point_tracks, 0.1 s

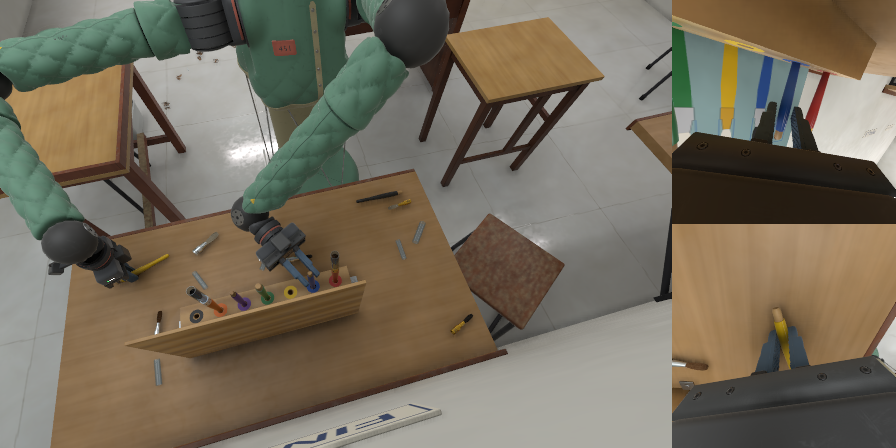R -534 131 827, 0 45 89, -56 -74 38, 14. L -60 120 722, 69 70 -18, 71 -63 32, 22. Base. Camera 807, 0 -45 -89
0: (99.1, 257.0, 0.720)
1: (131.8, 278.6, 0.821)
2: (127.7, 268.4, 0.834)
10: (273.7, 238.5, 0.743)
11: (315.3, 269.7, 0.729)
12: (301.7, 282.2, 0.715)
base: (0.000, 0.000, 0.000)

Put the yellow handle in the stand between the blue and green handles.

0: (99.1, 257.0, 0.720)
1: (131.0, 276.6, 0.824)
2: (128.6, 270.5, 0.831)
10: (273.8, 238.7, 0.743)
11: (317.0, 268.4, 0.730)
12: (300.3, 283.9, 0.714)
